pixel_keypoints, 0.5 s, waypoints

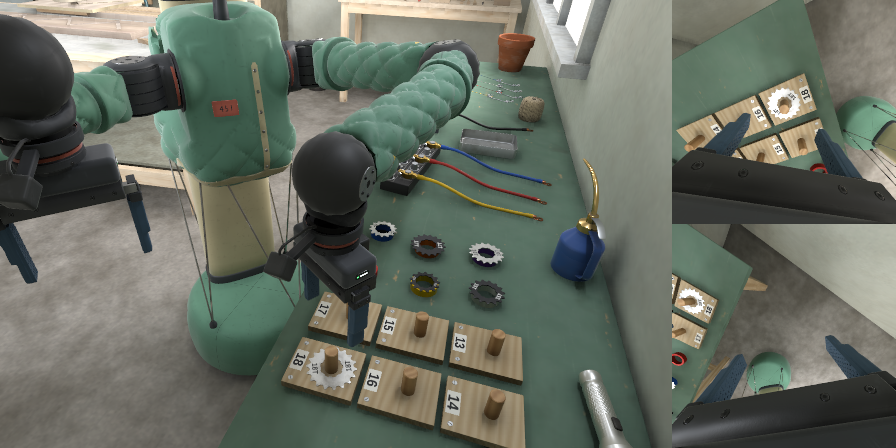R -284 35 502, -1 82 57, -89 25 -38, 110. L -5 117 582, -1 82 57, -58 -47 66, 90. Camera 562, 1 -82 -57

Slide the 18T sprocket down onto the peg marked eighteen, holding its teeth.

done
